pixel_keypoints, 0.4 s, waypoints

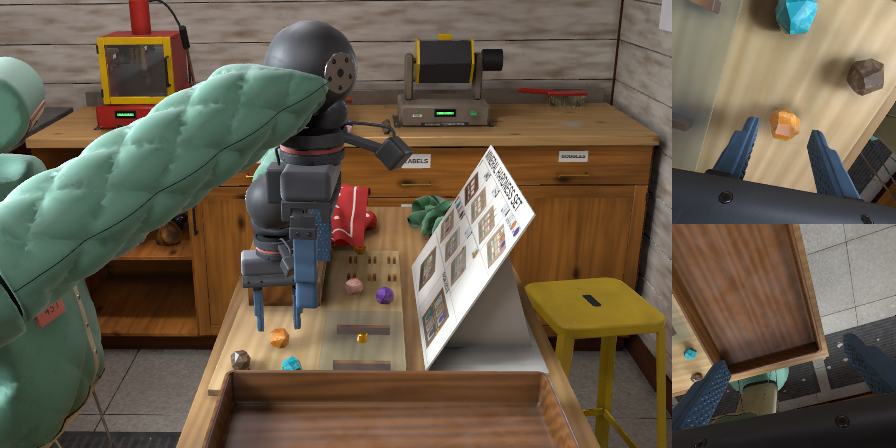R -22 49 796, 1 94 34, -10 33 -94, 110. L -94 160 1261, 1 94 33, -99 5 -11, 48. Camera 628, -1 -94 -34

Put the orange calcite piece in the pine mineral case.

R476401500 L441560505423660508463659503
